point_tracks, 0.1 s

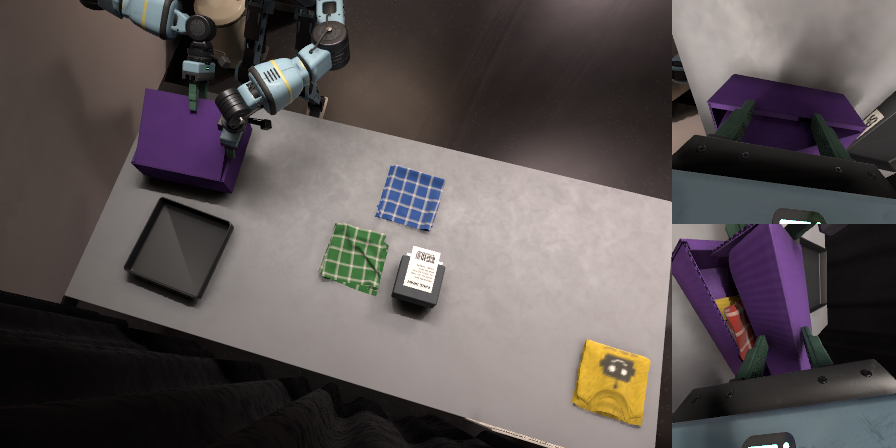R -401 -344 1370, -15 93 35, -17 32 -93, 48. L -291 -240 1385, -16 26 95, -27 92 -29, 79. Base. Camera 2142, -4 -30 -95
0: (198.7, 61.2, 1.328)
1: (201.7, 103.4, 1.402)
2: (191.3, 105.4, 1.338)
10: (233.7, 122.2, 1.270)
11: (230.0, 155.9, 1.370)
12: (241.1, 126.6, 1.399)
base: (0.000, 0.000, 0.000)

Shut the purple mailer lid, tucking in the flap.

0: (199.3, 62.4, 1.335)
1: (201.9, 104.5, 1.407)
2: (191.8, 106.4, 1.344)
10: (234.0, 123.2, 1.278)
11: (230.3, 157.0, 1.377)
12: (241.6, 127.8, 1.407)
